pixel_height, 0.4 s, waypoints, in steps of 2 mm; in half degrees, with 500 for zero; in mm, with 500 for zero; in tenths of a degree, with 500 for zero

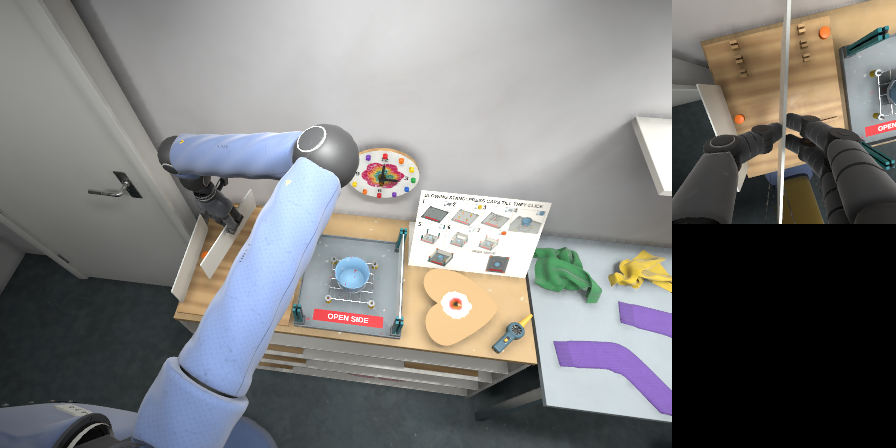R -347 1057 654, 8 99 6, 91 -5 -41, 0, tips 0 -11 176, 15 8 177, -15 9 177. Base. Camera 1312, 0 85 53, 100 0 0

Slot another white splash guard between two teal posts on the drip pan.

R276215134500554500500t500525486i500480490m500481491 B500500500
